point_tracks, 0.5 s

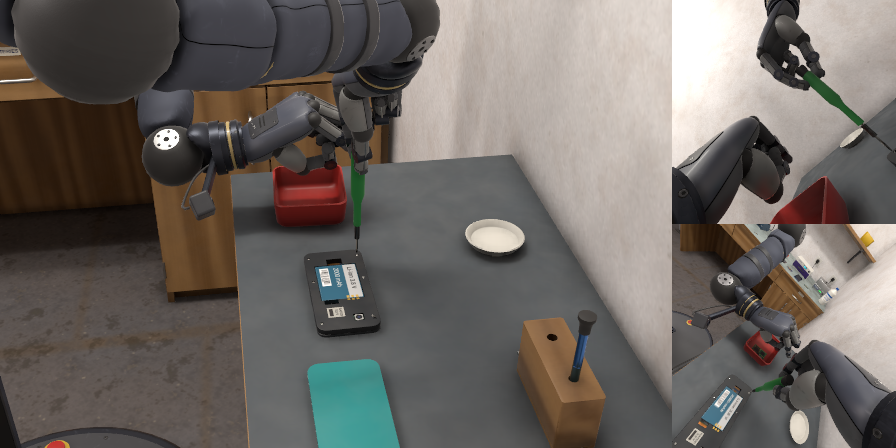R 25 -73 947, 6 81 58, -23 -56 80, 1, tips 16 37 125, 16 61 125, 7 45 63, -10 43 56, -22 42 51. L 24 -86 1080, 85 29 44, -51 69 52, 0, tips 21 -44 81, 17 -48 124, 6 -44 74, -10 -40 66, -23 -38 60. Base. Camera 1489, -1 -83 -56
0: (353.0, 52.5, 0.878)
1: (360.6, 160.3, 0.939)
2: (355.6, 150.6, 0.956)
3: (0.016, 0.037, 0.125)
4: (0.016, 0.061, 0.125)
5: (0.007, 0.045, 0.063)
6: (-0.010, 0.043, 0.056)
7: (-0.022, 0.042, 0.051)
10: (267.9, 119.0, 1.028)
11: (350.0, 158.7, 1.085)
12: (358.4, 146.8, 1.075)
13: (0.021, -0.044, 0.081)
14: (0.017, -0.048, 0.124)
15: (0.006, -0.044, 0.074)
16: (-0.010, -0.040, 0.066)
17: (-0.023, -0.038, 0.060)
base: (0.000, 0.000, 0.000)

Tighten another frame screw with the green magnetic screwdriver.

0: (360.4, 52.2, 0.877)
1: (367.5, 155.0, 0.948)
2: (349.5, 152.4, 0.952)
3: (0.018, 0.056, 0.118)
4: (0.019, 0.043, 0.118)
6: (-0.010, 0.042, 0.056)
7: (-0.021, 0.041, 0.051)
10: (267.9, 119.0, 1.028)
11: (350.0, 158.6, 1.085)
12: (358.4, 146.8, 1.075)
14: (0.017, -0.048, 0.125)
15: (0.006, -0.044, 0.075)
